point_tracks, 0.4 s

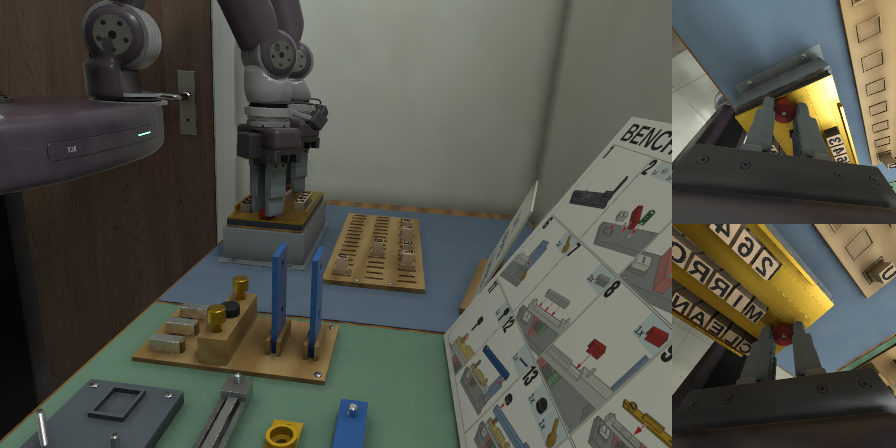R -108 -29 749, -5 96 29, 72 23 -65, 23. L -85 -77 917, -5 95 30, 72 24 -65, 25. Base. Camera 292, 5 -95 -30
0: (267.3, 126.9, 0.715)
1: (257.7, 201.8, 0.764)
2: (275.2, 207.6, 0.735)
10: (292.3, 119.1, 0.881)
11: (298.5, 185.1, 0.902)
12: (283.0, 180.7, 0.931)
base: (0.000, 0.000, 0.000)

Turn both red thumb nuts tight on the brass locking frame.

0: (266.6, 126.8, 0.715)
1: (254.7, 200.9, 0.768)
2: (278.2, 208.5, 0.730)
10: (293.0, 119.1, 0.882)
11: (301.8, 185.8, 0.898)
12: (281.1, 179.9, 0.937)
